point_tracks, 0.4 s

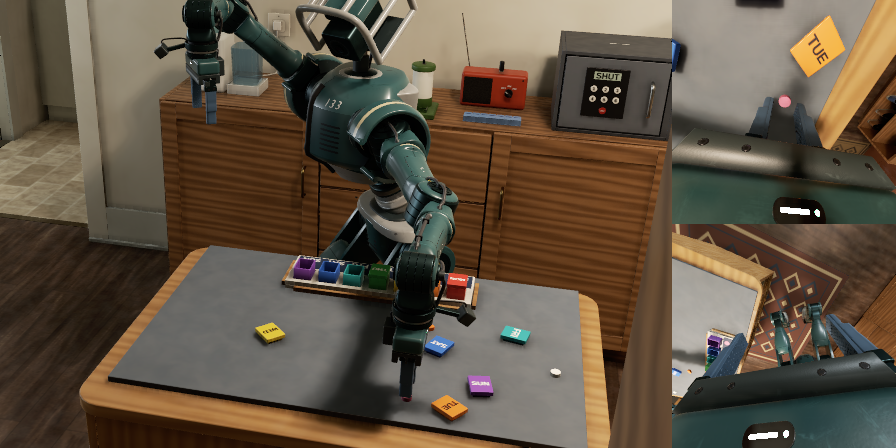R -288 -249 1942, -3 90 43, -38 -40 83, 110. L 118 263 1472, -4 90 43, -21 42 -88, 30. Base. Camera 905, 3 -90 -43
0: (200.9, 54.9, 1.891)
1: (210.8, 118.1, 1.888)
2: (195.5, 100.5, 1.996)
10: (411.8, 319.9, 1.420)
11: (404.3, 390.6, 1.450)
12: (408.6, 373.1, 1.494)
base: (0.000, 0.000, 0.000)

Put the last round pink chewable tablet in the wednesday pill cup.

0: (200.9, 54.9, 1.891)
1: (210.9, 118.1, 1.888)
2: (195.6, 100.5, 1.996)
10: (411.4, 326.4, 1.425)
11: (404.1, 396.8, 1.454)
12: (408.3, 379.3, 1.499)
